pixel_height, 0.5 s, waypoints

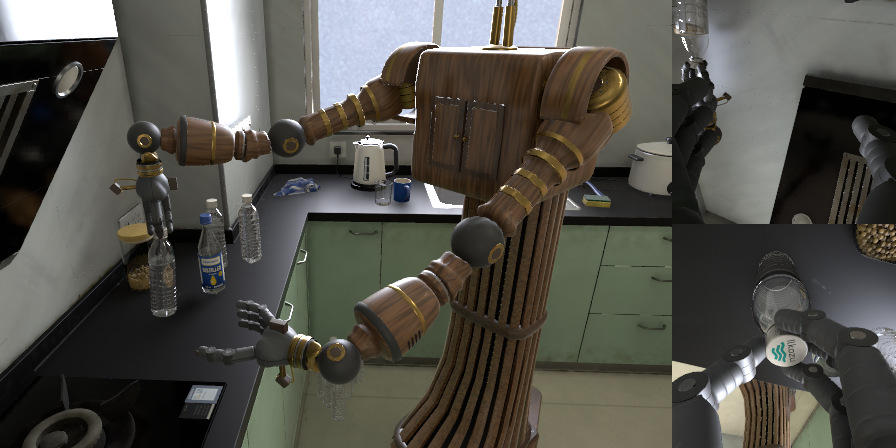R -452 471 1088, 0 100 0, -32 0 95, 26, tips 0 -21 144, 23 3 145, 0 23 147, -23 4 146. L -214 538 743, -93 0 38, -38 -1 -93, 111, tips 0 65 145, 23 -64 146, 0 -64 147, -23 -63 147. Camera 714, 0 39 92, 100 1 0

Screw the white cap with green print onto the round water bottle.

R159229240502499500483t500528486i500488494m500475490r500487494 L225331175500500500501t500501500i500499500m500500500r500500500
